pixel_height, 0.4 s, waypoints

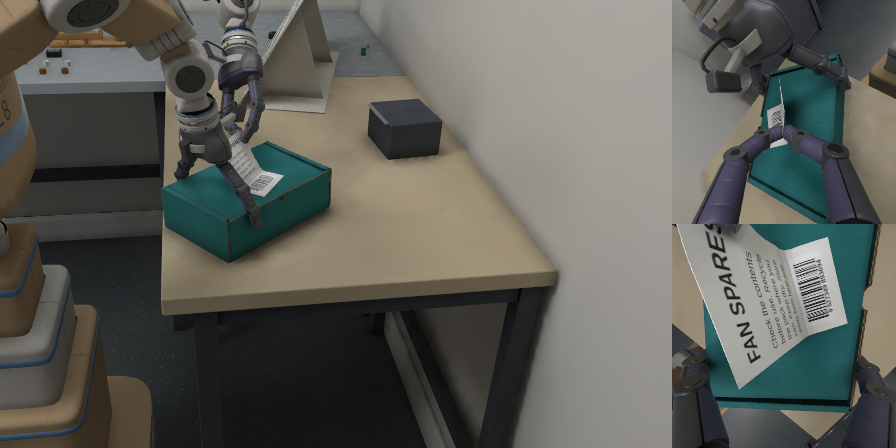R -156 578 1004, 13 98 16, 77 1 -64, 126, tips 0 -84 140, 0 83 141. L -128 503 1093, 10 66 -74, -74 55 39, 0, tips 0 5 144, 0 -6 146. Base. Camera 636, 2 52 85, 100 -5 0

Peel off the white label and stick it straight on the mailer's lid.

R219202057500501500500t500507504i500489505 L242130140497496498500t500482490i500528482 B500500500
